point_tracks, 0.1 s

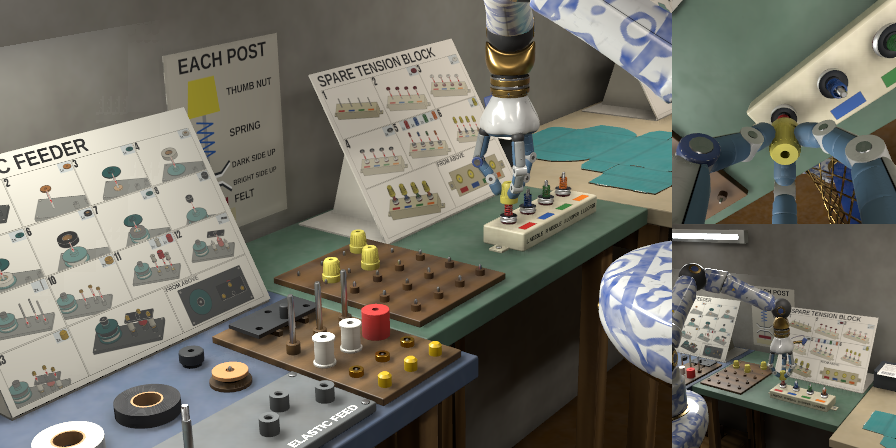R 273 -59 1650, 4 95 32, 94 7 -33, 18, tips 0 -16 147, 14 9 147, -15 9 146. Base. Camera 582, -4 -95 -32
0: (508.6, 111.5, 1.612)
1: (495.9, 185.3, 1.656)
2: (519.8, 186.6, 1.644)
3: (0.000, -0.016, 0.147)
4: (0.014, 0.009, 0.147)
5: (-0.015, 0.009, 0.146)
base: (0.000, 0.000, 0.000)

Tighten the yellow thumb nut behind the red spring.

0: (508.7, 111.0, 1.611)
1: (501.9, 184.1, 1.658)
2: (513.8, 186.8, 1.641)
3: (0.000, -0.001, 0.139)
4: (-0.006, -0.003, 0.134)
5: (0.005, -0.002, 0.134)
